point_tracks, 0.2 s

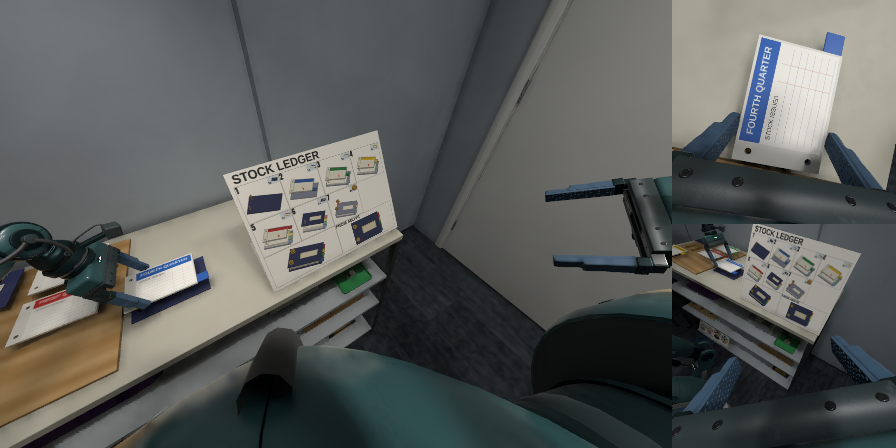R 349 3 350, -74 7 66, 32 -84 44, 110. L -456 141 527, 30 53 79, 53 60 -60, 104. Base. Camera 520, 0 -71 -70
0: (697.9, 218.3, 0.271)
1: (564.0, 262.9, 0.322)
2: (553.5, 192.5, 0.379)
10: (79.6, 263.2, 0.432)
11: (141.2, 304.6, 0.490)
12: (140.7, 264.3, 0.564)
base: (0.000, 0.000, 0.000)

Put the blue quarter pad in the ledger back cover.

10: (81.6, 264.7, 0.435)
11: (142.5, 303.9, 0.496)
12: (141.9, 266.7, 0.565)
